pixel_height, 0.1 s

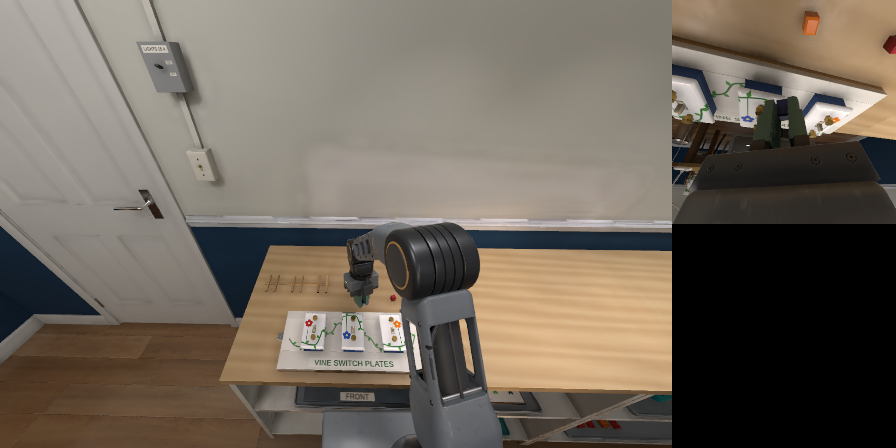R 81 631 431, 5 98 -22, 91 4 41, 13. Base. Camera 731, 0 60 80, 100 0 0

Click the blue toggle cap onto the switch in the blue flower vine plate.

R355310108492532496487 B500500500
